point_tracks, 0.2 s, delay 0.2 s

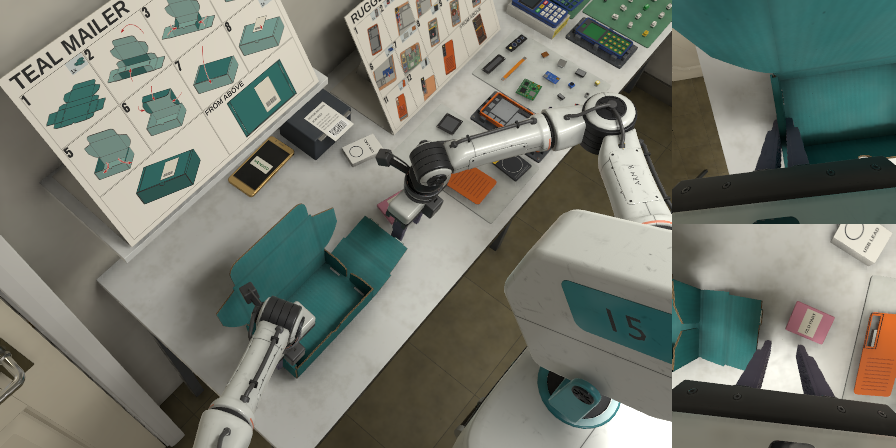R 143 4 1411, -7 41 91, 67 -66 35, 44. L -105 252 1298, -7 41 91, 67 -66 35, 9. Base. Camera 2100, 0 -48 -88
0: (415.5, 198.7, 1.302)
1: (395.1, 235.3, 1.400)
2: (414.9, 214.7, 1.422)
10: (279.0, 341.6, 1.189)
11: (284.3, 352.3, 1.303)
12: (273.7, 363.4, 1.293)
base: (0.000, 0.000, 0.000)

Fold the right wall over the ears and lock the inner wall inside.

0: (404.4, 200.9, 1.253)
1: (383.9, 238.5, 1.351)
2: (404.5, 217.2, 1.373)
10: (278.9, 343.1, 1.192)
11: (282.8, 355.1, 1.305)
12: (275.3, 363.0, 1.298)
